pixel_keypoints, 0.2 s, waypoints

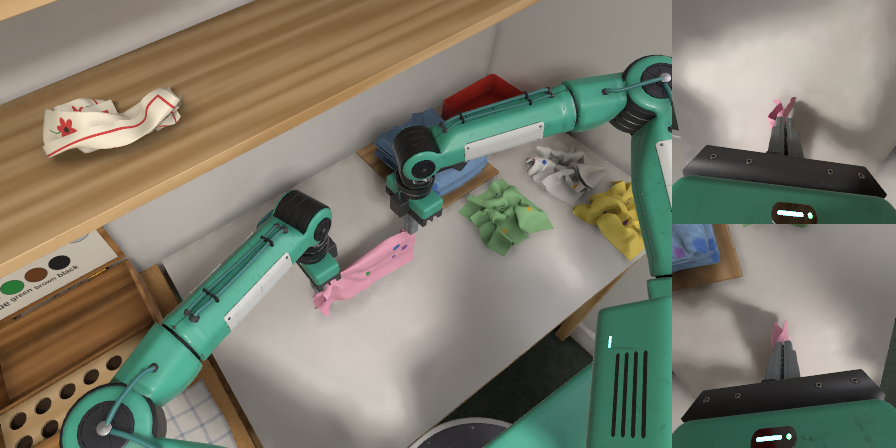R 153 5 951, 8 60 80, 56 63 -53, 2. L -35 115 888, 8 60 80, -57 -63 53, 2. Base. Camera 938, -7 -58 -81

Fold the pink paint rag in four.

R586450474579504476584512480 L480546472485593474489601478 B500500500
